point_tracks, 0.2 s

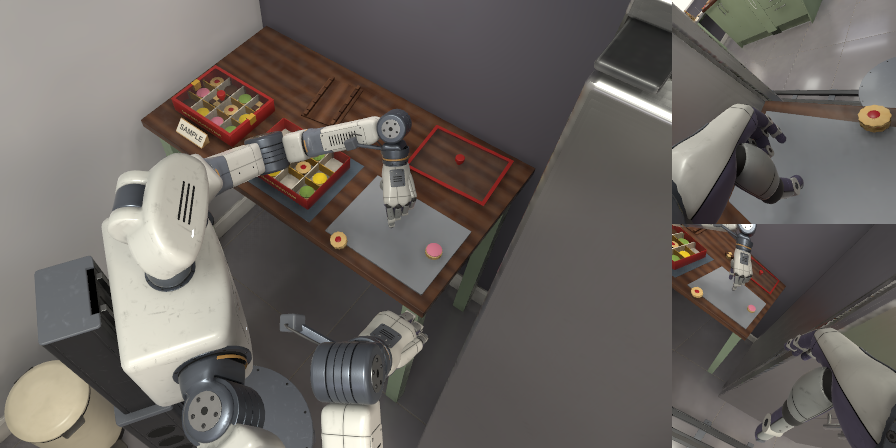R 66 201 870, 2 55 83, 58 -68 44, 96, tips 15 -12 123, 21 106 124, 4 106 125, -13 107 122, -28 104 102. L 130 -27 1389, 1 55 83, -11 -83 55, 31, tips 15 -15 124, 15 -78 125, 6 -43 74, -9 -40 66, -21 -39 59. Base. Camera 1238, -1 -55 -83
0: (382.2, 322.3, 0.770)
1: (356.6, 384.4, 0.845)
2: (398.2, 325.2, 0.896)
3: (0.015, -0.012, 0.123)
4: (0.021, 0.106, 0.124)
5: (0.004, 0.106, 0.125)
6: (-0.013, 0.107, 0.122)
7: (-0.028, 0.104, 0.102)
10: (391.8, 182.2, 1.289)
11: (386.4, 203.8, 1.403)
12: (389.7, 220.7, 1.375)
13: (0.015, -0.015, 0.124)
14: (0.015, -0.078, 0.125)
15: (0.006, -0.043, 0.074)
16: (-0.009, -0.040, 0.066)
17: (-0.021, -0.039, 0.059)
base: (0.000, 0.000, 0.000)

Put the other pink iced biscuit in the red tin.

0: (382.2, 322.4, 0.771)
1: (356.6, 384.4, 0.845)
2: (398.2, 325.2, 0.896)
10: (413.0, 191.1, 1.274)
11: (406.1, 212.1, 1.389)
12: (409.9, 229.4, 1.361)
